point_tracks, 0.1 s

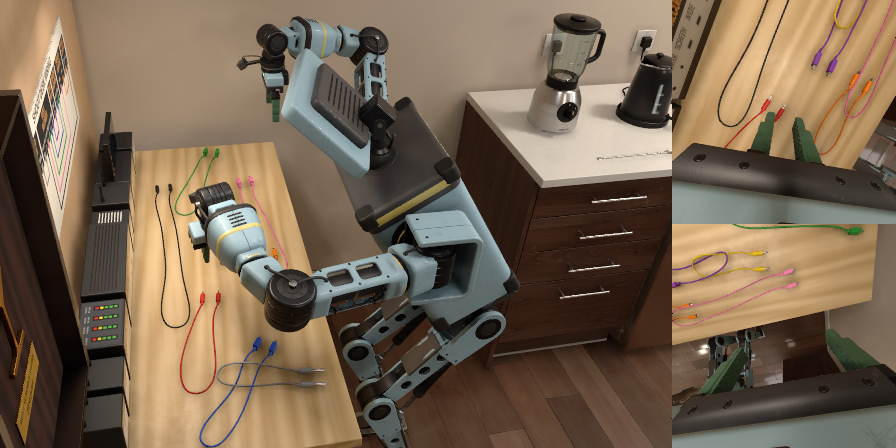R -186 -339 1959, -5 80 59, -22 -59 78, 110. L -299 76 1630, -16 62 77, 90 -23 37, 26. Base. Camera 1184, 5 -80 -59
0: (271.3, 68.7, 1.888)
1: (275.0, 117.5, 1.908)
2: (268.5, 97.5, 2.010)
10: (213.6, 223.9, 1.538)
11: (221.7, 251.9, 1.639)
12: (203.5, 256.6, 1.622)
base: (0.000, 0.000, 0.000)

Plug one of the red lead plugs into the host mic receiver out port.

0: (271.3, 68.9, 1.888)
1: (275.1, 117.6, 1.909)
2: (268.5, 97.6, 2.010)
10: (203.1, 242.8, 1.550)
11: (215.1, 268.4, 1.653)
12: (196.3, 270.3, 1.644)
